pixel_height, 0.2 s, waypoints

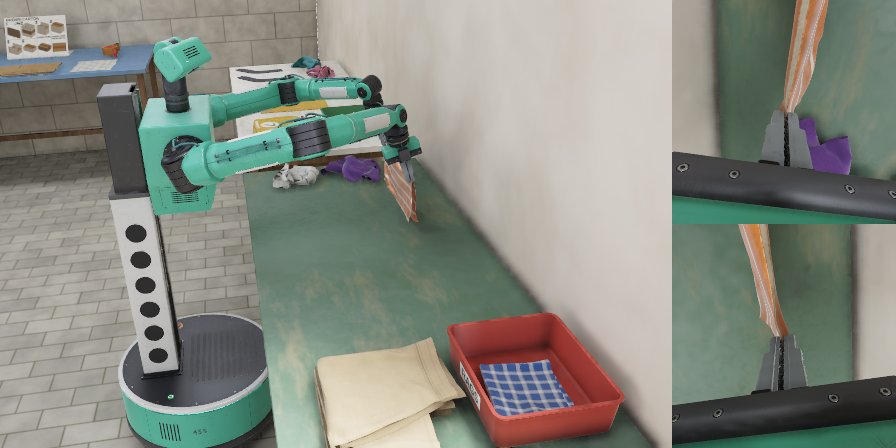R 207 775 1859, 28 96 3, 95 -28 14, 2. L 153 776 2202, 27 96 5, -95 28 -14, 2. Base. Camera 968, -1 45 89, 100 3 0

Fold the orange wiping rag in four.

R410179187500500499498 L385142187500500499498 B500500500
